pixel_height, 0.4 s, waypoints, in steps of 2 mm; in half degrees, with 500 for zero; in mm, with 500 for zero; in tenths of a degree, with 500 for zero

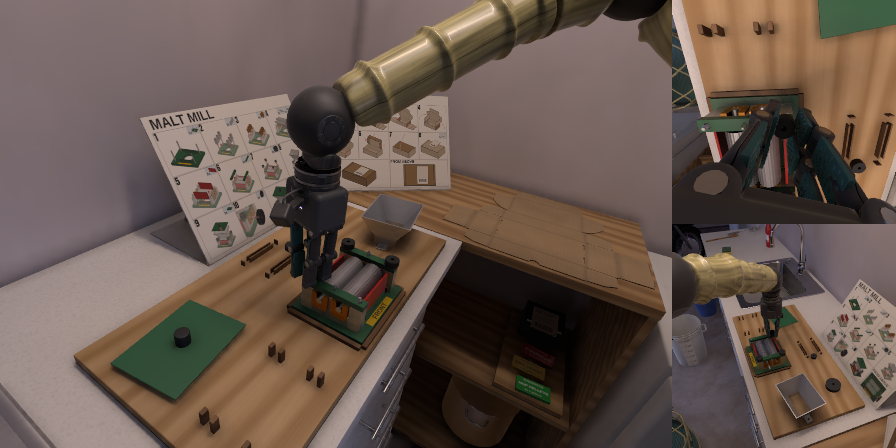R -9 346 457, 0 100 0, -63 0 78, 20. Base. Camera 1363, 4 50 87, 100 -9 0

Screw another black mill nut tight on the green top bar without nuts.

R310267509500481500512 B500500500
